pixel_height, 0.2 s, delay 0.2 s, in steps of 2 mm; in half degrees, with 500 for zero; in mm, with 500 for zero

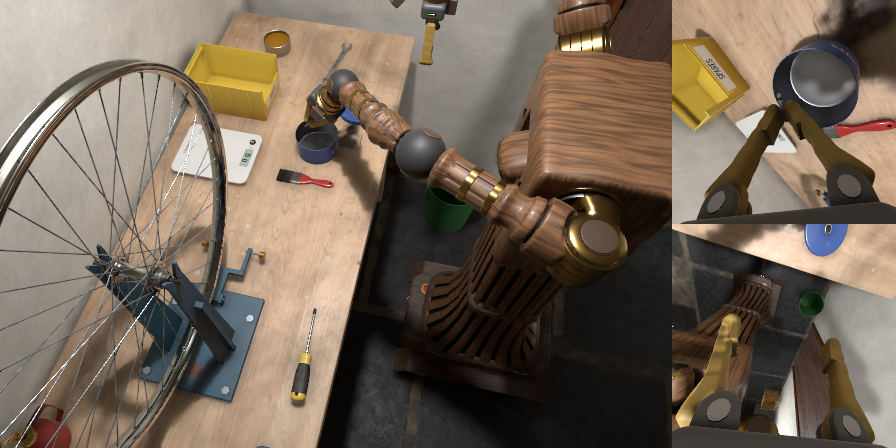R 191 774 897, 3 100 0, 24 0 97, 100. L -88 1003 877, -40 87 29, 71 50 -51, 4. Camera 1998, -2 87 49, 100 3 0

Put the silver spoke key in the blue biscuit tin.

R427051597500500500500 L312126483500500500496
